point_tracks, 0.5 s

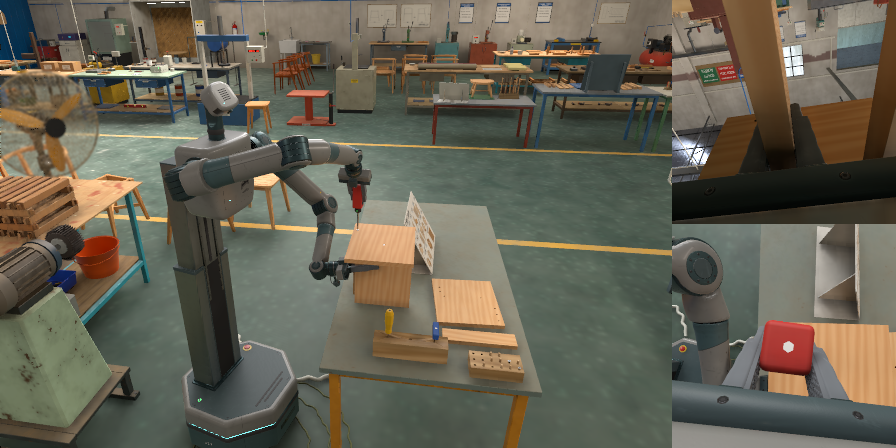R 98 -113 1995, 15 57 81, 96 12 -26, 42. L 172 174 1974, 97 -11 -24, 17 -43 89, 18. Base. Camera 1220, -1 -90 -44
0: (354.5, 178.5, 1.899)
1: (350.9, 196.0, 2.003)
2: (364.8, 197.4, 1.987)
10: (347.9, 266.3, 2.003)
11: (375.8, 261.8, 1.991)
12: (374.9, 266.3, 1.957)
base: (0.000, 0.000, 0.000)

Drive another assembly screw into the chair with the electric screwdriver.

0: (354.3, 180.7, 1.904)
1: (352.4, 198.0, 2.007)
2: (363.9, 199.4, 1.992)
10: (348.2, 266.0, 2.006)
11: (375.8, 262.4, 1.986)
12: (375.4, 264.7, 1.968)
base: (0.000, 0.000, -0.001)
